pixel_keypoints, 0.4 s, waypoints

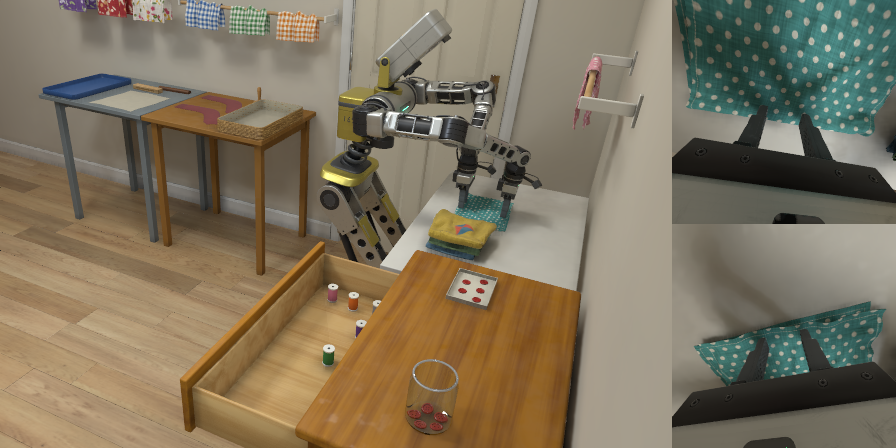R 599 -46 2011, -9 88 47, -39 41 -82, 45. L 461 -80 2059, -2 89 46, -40 41 -82, 45. Base. Camera 1644, 5 -88 -46

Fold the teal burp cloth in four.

R674434501668475501665486501 L629420500623471500627462500
